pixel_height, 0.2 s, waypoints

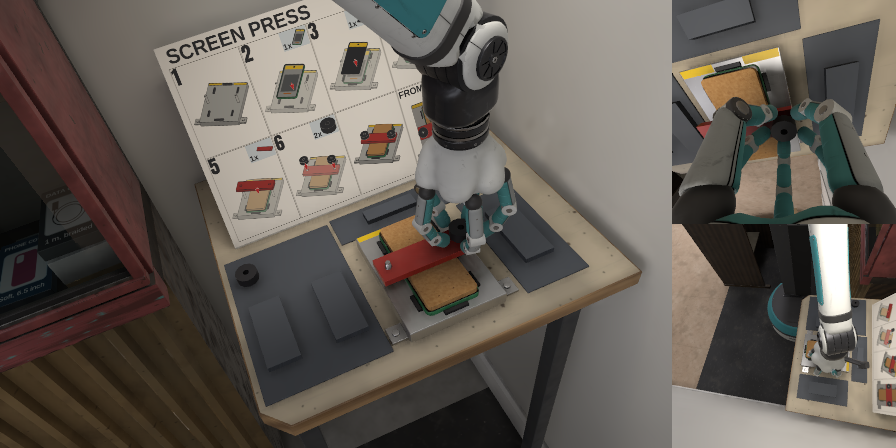R 76 514 468, 0 100 0, 70 0 -72, 36, tips 0 -26 146, 25 -8 147, 15 21 147, -15 21 146, -25 -8 147. Camera 575, -12 71 69, 99 17 0

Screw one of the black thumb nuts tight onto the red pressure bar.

R460227060500448500492t500504500i495501500m497496500r503496500l505502500
